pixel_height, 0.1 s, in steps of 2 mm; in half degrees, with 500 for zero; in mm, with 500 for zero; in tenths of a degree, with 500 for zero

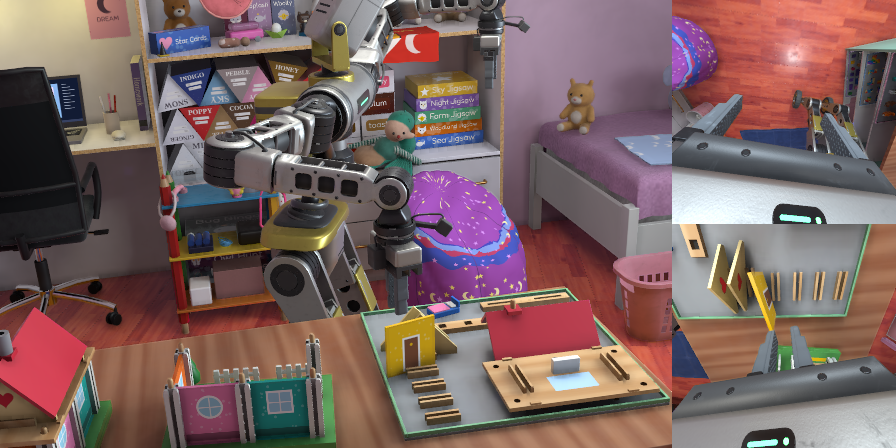R 67 644 1257, 0 100 -1, 35 -1 -94, 20. L 383 456 2157, 0 100 0, -24 0 -97, 110. Base. Camera 1608, -2 36 93, 100 6 0

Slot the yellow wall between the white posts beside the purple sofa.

R406300476501496500500 L490078576
